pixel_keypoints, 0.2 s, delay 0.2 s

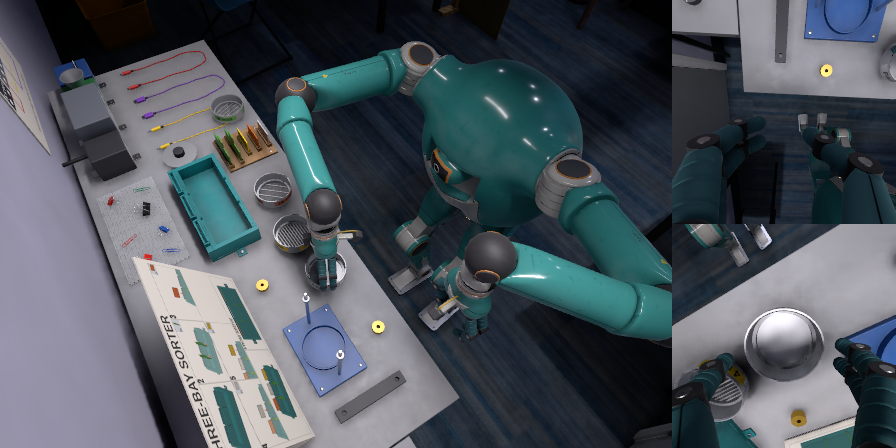R -26 92 1059, 0 53 85, 12 84 -53, 111, tips 0 -65 146, 12 63 147, -12 63 147. L 220 173 826, 0 54 84, -52 -72 46, 40, tips 0 29 146, 12 -28 147, -12 -28 147. Base. Camera 1007, 0 -54 -84

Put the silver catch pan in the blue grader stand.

R487528527487531522491598527t500500500i500500500m500500500 L631596500604614501626657498t500500500i500500500m500500500
